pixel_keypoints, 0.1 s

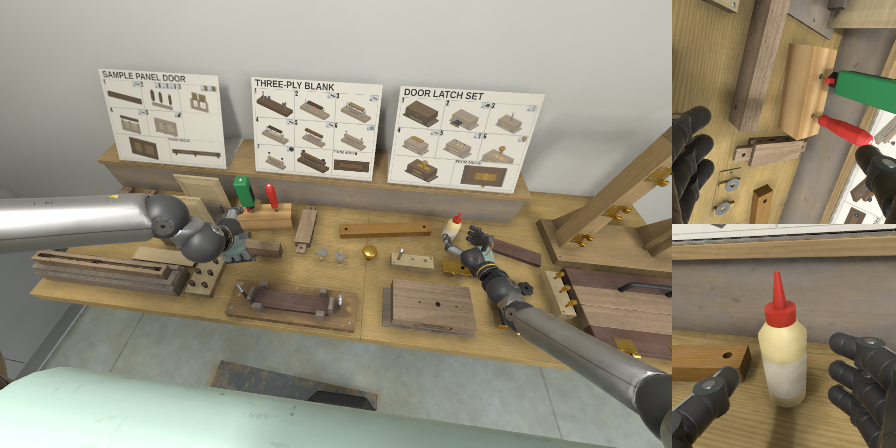R 408 40 885, -12 -59 80, 99 -11 7, 68, tips 0 -43 145, 23 42 146, 0 42 146, -23 42 146. L -256 29 728, -4 -2 100, -11 -99 -2, 110, tips 0 65 145, 23 -62 147, 0 -62 147, -23 -63 147. Base. Head 7 52. Camera 1621, 0 -61 -79

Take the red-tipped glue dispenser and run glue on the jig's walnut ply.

R640553507607518505634513506t500498500i500501500m500501500r500501500 L390519500403477500409552500t500500500i500500500m500500500r500500500 B500500500
